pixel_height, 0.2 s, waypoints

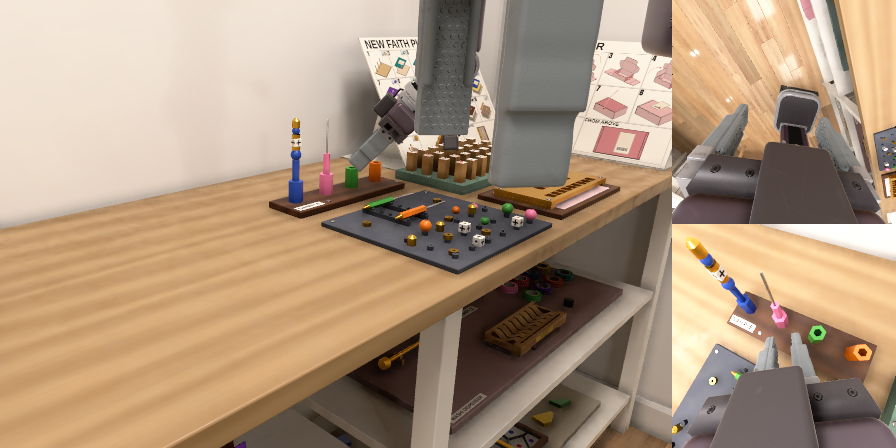R 47 235 1006, -67 74 10, 16 0 99, 22. L 67 48 273, 0 100 0, -15 0 99, 94. Base. Camera 303, 1 33 94, 100 -3 0

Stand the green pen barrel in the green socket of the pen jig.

R364162064495526477500 L476129254500500500500 B500500500
